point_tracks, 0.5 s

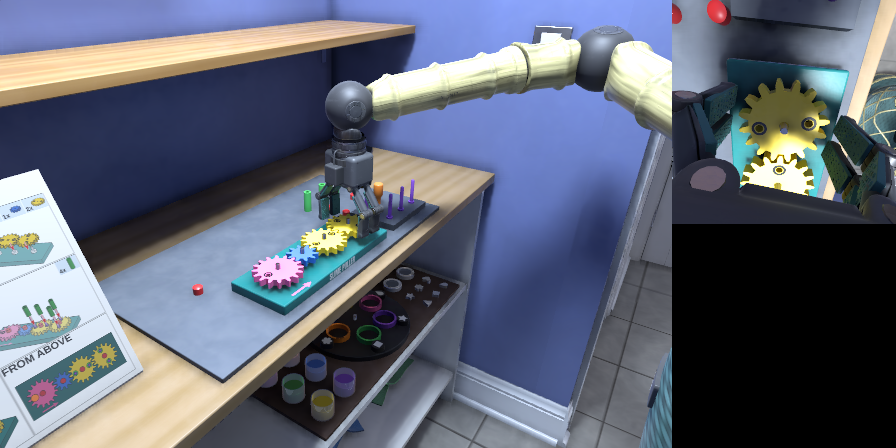R 25 -4 979, 0 89 45, 68 33 -65, 98. Base. Camera 491, 0 -89 -45
0: (347.9, 164.0, 0.924)
1: (327.4, 211.5, 1.017)
2: (368.9, 231.0, 0.941)
base: (0.000, 0.000, 0.000)

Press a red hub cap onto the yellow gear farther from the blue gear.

0: (348.3, 153.2, 0.915)
1: (326.0, 201.6, 1.011)
2: (370.9, 221.9, 0.929)
